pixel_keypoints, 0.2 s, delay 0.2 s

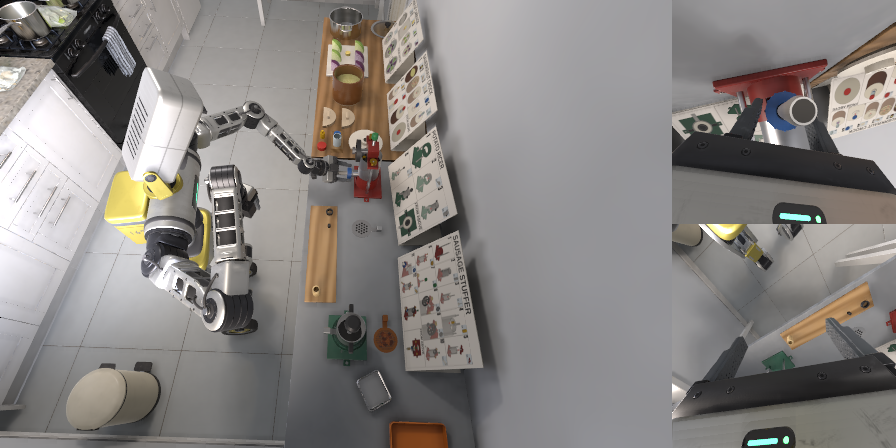R -261 -5 883, -3 47 88, 38 -81 45, 110. L 56 -231 1372, 86 7 51, 4 -100 6, 58. Base. Camera 1161, 3 -48 -88

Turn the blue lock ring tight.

R399463500 L489401521511416523511427480 B500500500
